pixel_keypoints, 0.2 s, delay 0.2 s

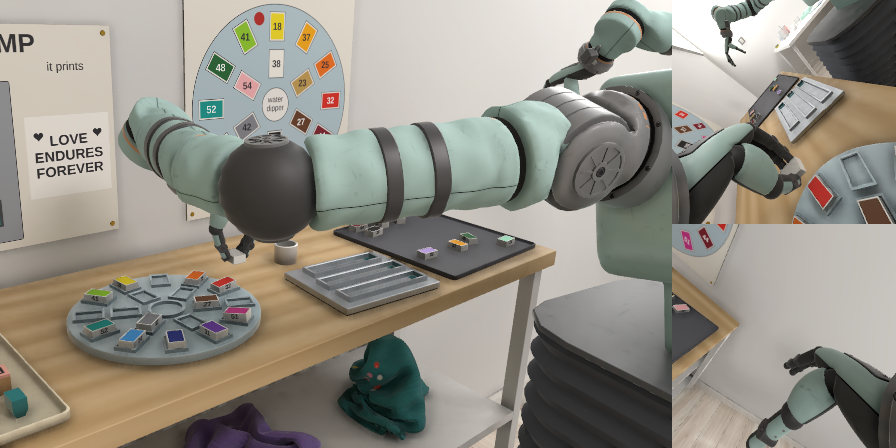R 424 -203 1300, -5 95 31, -54 -29 79, 81, tips 13 -10 103, 18 89 104, 3 90 105. L -140 37 938, -2 94 35, -74 23 -63, 14, tips 12 -26 104, 18 -52 106, 4 -53 105. Base. Camera 1199, 5 -95 -31

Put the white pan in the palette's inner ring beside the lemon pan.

R728245500740348500698335500 L327422455326555460340549453t503483495i499512496m500506498 B500500500
